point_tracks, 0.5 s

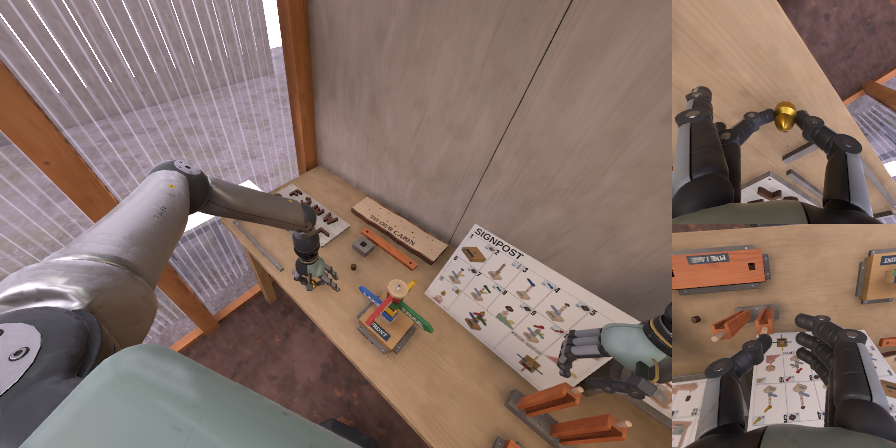R 469 282 482, -19 71 67, -69 -59 43, 27, tips 0 -23 145, 23 21 147, 0 22 147, -23 22 147. L -79 203 875, 2 69 72, -100 1 2, 20, tips 0 21 144, 23 -85 142, 0 -17 146, -23 -79 145. Base. Camera 835, 0 -69 -73
0: (646.1, 347.0, 0.401)
1: (595.9, 381.9, 0.472)
2: (568.5, 361.1, 0.492)
3: (0.000, -0.023, 0.145)
4: (0.023, 0.021, 0.147)
5: (0.000, 0.022, 0.147)
6: (-0.023, 0.022, 0.147)
10: (308.7, 261.7, 0.789)
11: (306.2, 281.9, 0.876)
12: (317.8, 281.9, 0.875)
13: (0.000, 0.021, 0.144)
14: (0.023, -0.085, 0.142)
15: (0.000, -0.017, 0.146)
16: (-0.023, -0.079, 0.145)
base: (0.000, 0.000, 0.000)

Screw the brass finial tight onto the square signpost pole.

0: (646.3, 347.2, 0.401)
1: (596.1, 382.0, 0.472)
2: (568.5, 361.1, 0.492)
3: (0.000, -0.024, 0.145)
10: (315.2, 253.4, 0.740)
11: (314.2, 275.9, 0.826)
12: (322.1, 275.8, 0.825)
13: (0.000, 0.006, 0.139)
14: (0.023, -0.085, 0.143)
15: (0.000, 0.004, 0.137)
